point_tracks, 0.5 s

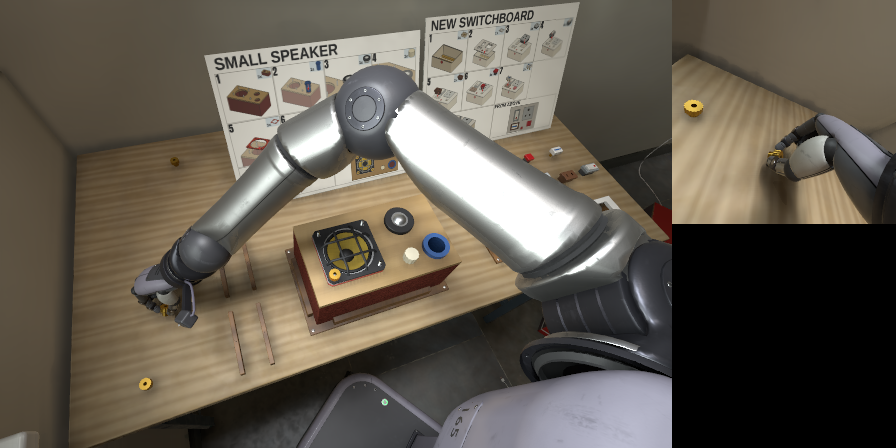R -298 147 587, -12 70 71, -99 -17 0, 3, tips 13 28 104, 13 51 105, 5 37 53, -8 36 47. Base. Camera 630, 9 -52 -85
0: (143.3, 266.0, 0.502)
1: (169.2, 309.3, 0.587)
2: (155.9, 307.0, 0.587)
3: (0.013, 0.028, 0.104)
4: (0.013, 0.051, 0.105)
5: (0.005, 0.037, 0.053)
6: (-0.008, 0.036, 0.047)
base: (0.000, 0.000, 0.000)

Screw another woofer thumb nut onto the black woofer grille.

0: (126.2, 296.4, 0.471)
1: (168.8, 308.7, 0.582)
2: (154.8, 306.3, 0.582)
3: (0.013, 0.026, 0.105)
4: (0.013, 0.052, 0.105)
5: (0.005, 0.036, 0.063)
6: (-0.008, 0.034, 0.055)
